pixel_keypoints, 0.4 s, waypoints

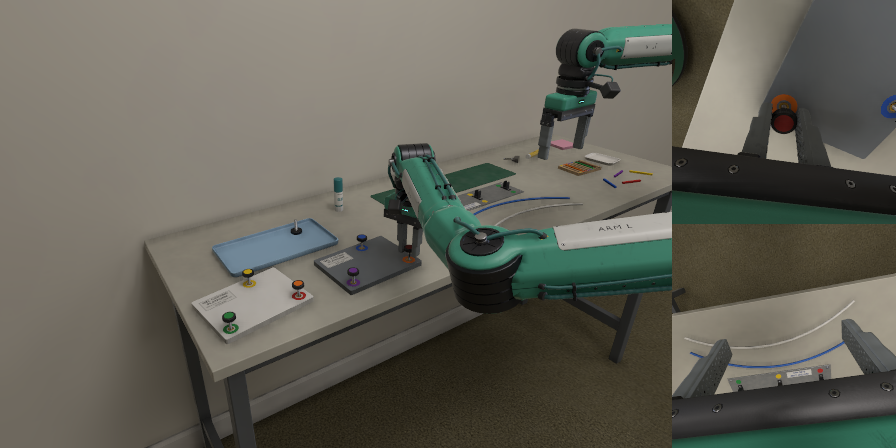R 498 -168 1058, 3 89 46, -85 26 -45, 110. L 165 56 1080, 3 89 46, -77 -27 57, 24. Camera 590, -3 -89 -46

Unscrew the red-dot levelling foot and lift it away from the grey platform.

R733304500741378500703394500 L574463500563537485579534514
